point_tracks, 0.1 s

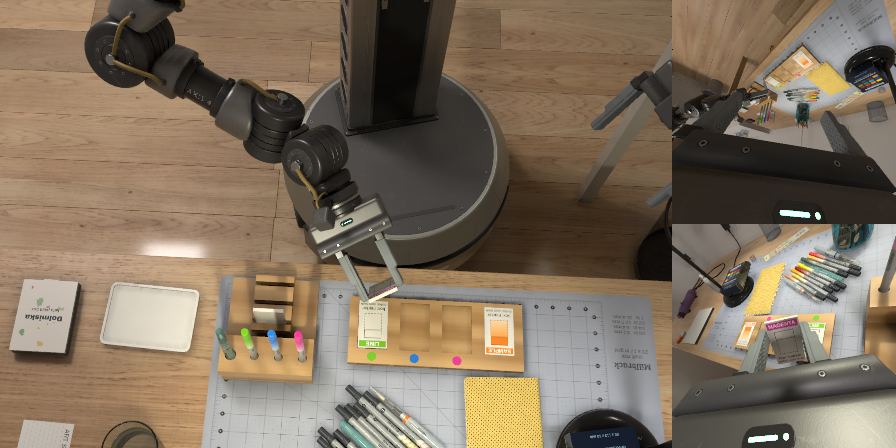R 63 88 1175, 44 89 14, -89 43 12, 43. L 365 -81 1011, -50 56 66, 45 82 -36, 110. Camera 1221, -1 -39 -92
0: (342.0, 210.0, 1.158)
1: (398.7, 274.7, 1.171)
2: (359.2, 293.1, 1.178)
10: (706.7, 93.5, 0.933)
11: (660.2, 200.4, 0.988)
12: (599.3, 117.6, 1.034)

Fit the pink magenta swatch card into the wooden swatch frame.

0: (372.4, 224.7, 1.138)
1: (429.4, 284.1, 1.170)
2: (393.2, 300.5, 1.184)
10: (707.2, 93.4, 0.933)
11: (660.5, 200.3, 0.988)
12: (599.7, 117.4, 1.034)
